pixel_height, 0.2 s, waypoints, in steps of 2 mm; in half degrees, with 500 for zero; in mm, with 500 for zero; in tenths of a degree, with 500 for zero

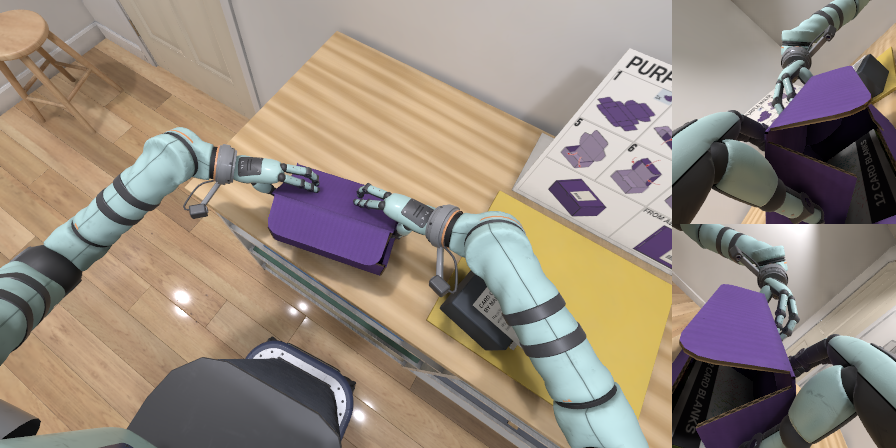R 78 518 224, -35 90 27, -71 -44 56, 77, tips 14 -5 104, 18 83 106, 3 86 105. L -67 522 274, 56 83 -1, -83 56 1, 62, tips 13 -5 107, 17 -80 107, 4 -80 105. Base. Camera 1440, 1 93 38, 100 -1 0

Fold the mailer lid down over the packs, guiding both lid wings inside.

R380216465500500500498t499503500i500503499m500500500 L292192456500493483505t500505499i500502500m500498500 B500500500
